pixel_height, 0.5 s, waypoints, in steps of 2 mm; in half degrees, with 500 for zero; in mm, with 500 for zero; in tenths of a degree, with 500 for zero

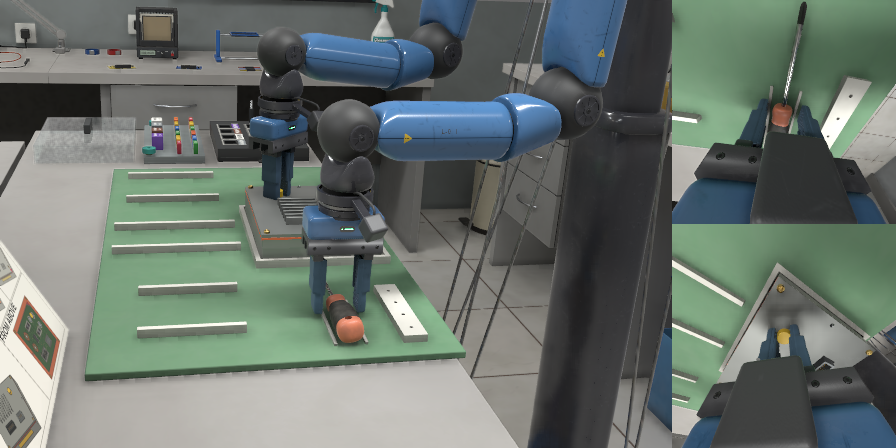R -77 412 1302, -1 100 0, 55 1 84, 18. L 25 454 974, -1 100 0, 98 1 20, 44. Base. Camera 1342, 2 34 94, 100 -5 0

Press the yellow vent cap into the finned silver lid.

R276188465500500499515 L336300444500500500500 B500500500
